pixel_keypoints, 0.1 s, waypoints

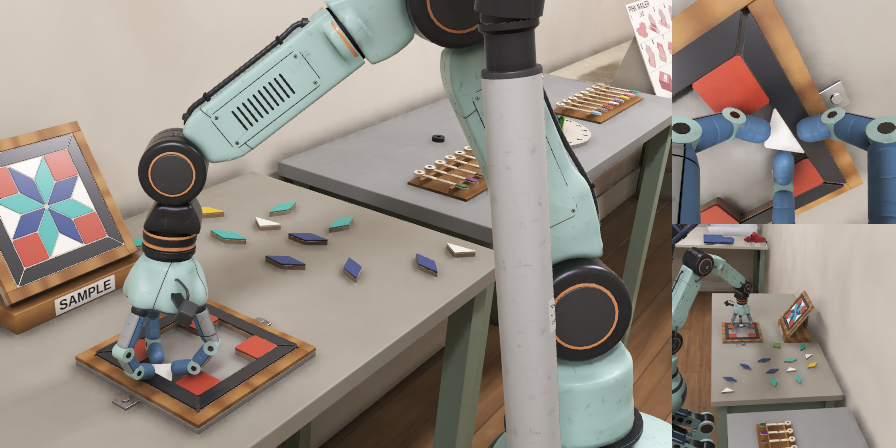R -208 174 1014, -13 95 30, -99 -15 6, 25, tips 0 -20 132, 18 10 133, -18 10 133. Base. Camera 597, 5 -91 -40

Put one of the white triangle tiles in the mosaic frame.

R330572499341716500308708500t500500501i500500500m500500500 B501500500
